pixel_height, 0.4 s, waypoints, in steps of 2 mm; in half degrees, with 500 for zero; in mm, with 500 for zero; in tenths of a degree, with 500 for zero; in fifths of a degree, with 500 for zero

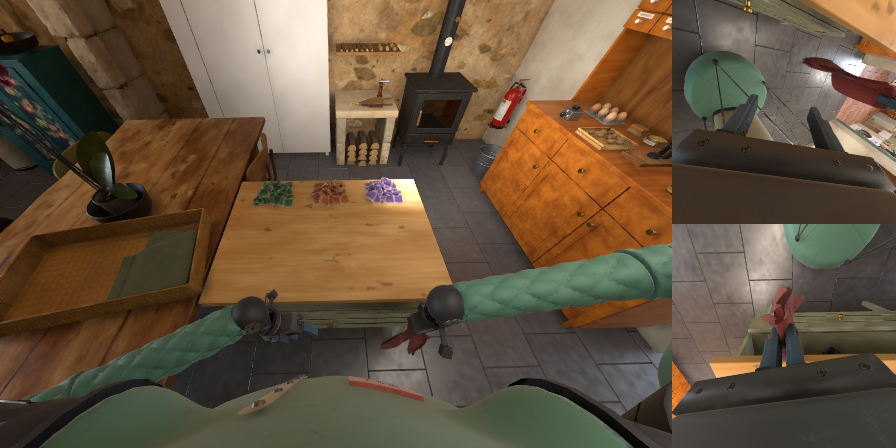R 258 742 199, 0 100 0, -97 0 -23, 7. L -99 755 192, 55 84 0, 84 -55 1, 69. Base. Head 0 50. Camera 1608, 0 77 64, 100 0 0

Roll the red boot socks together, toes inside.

R420329433500500500498 L311346414501500484500 B500500500
